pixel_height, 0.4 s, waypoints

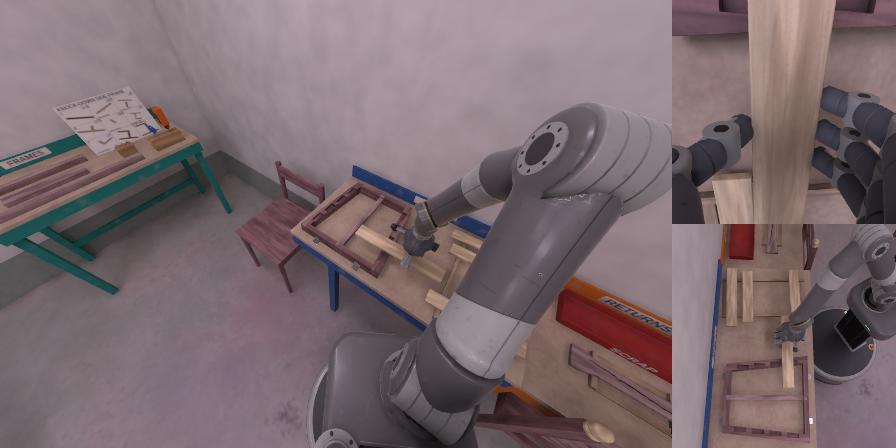R 287 753 452, 5 99 10, 59 -11 80, 50, tips 0 -37 175, 30 36 178, 0 36 178, -30 36 178. Base. Camera 854, 0 77 63, 100 0 0

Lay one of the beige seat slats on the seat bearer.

R374239101504501499485t500524493i500486497m500486497r500486497 B500500500
